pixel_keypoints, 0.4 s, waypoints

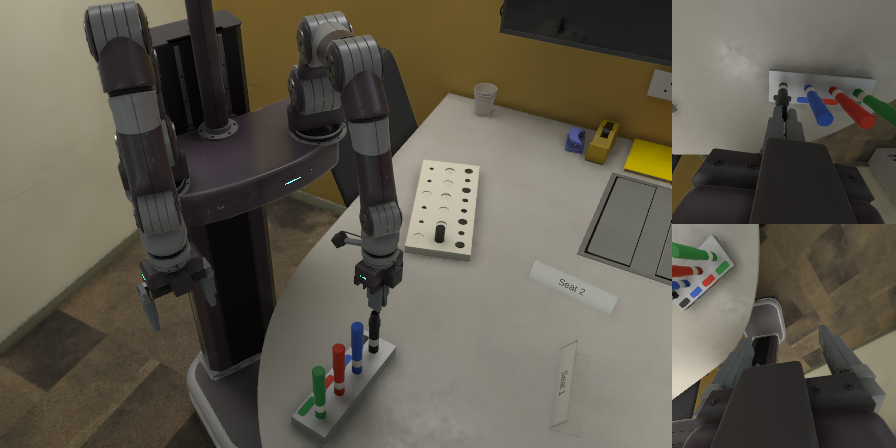R -270 149 1157, 1 76 66, -84 36 -40, 94. L 85 157 1331, 2 76 65, -66 50 -57, 8. Base. Camera 1184, -1 -76 -65

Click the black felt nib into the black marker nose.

R335552500376605500316645500 L541549504537618505543609502 B500500500
